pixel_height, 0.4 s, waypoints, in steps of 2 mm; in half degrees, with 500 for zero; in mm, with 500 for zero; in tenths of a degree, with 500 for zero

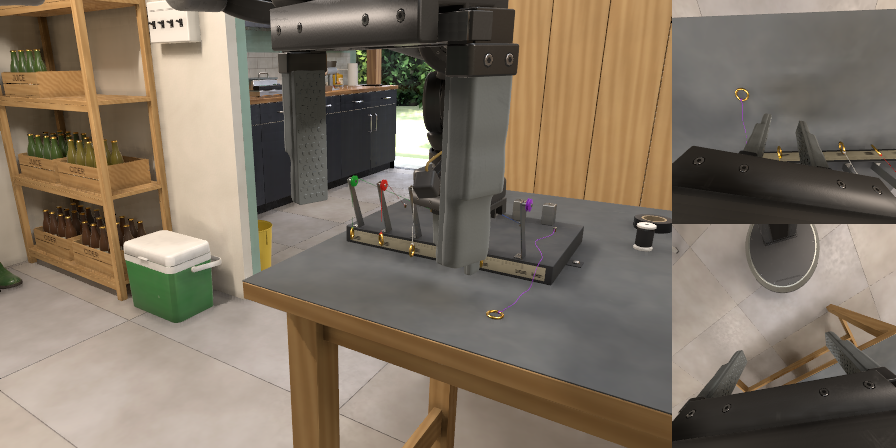R 17 68 246, 0 100 0, -56 0 83, 110. L 158 255 637, 7 99 10, -65 -3 76, 36. Base. Camera 1159, 0 30 95, 100 2 0

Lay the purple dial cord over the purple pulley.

R372203545500500500500 L492285446489500508500 B500500500
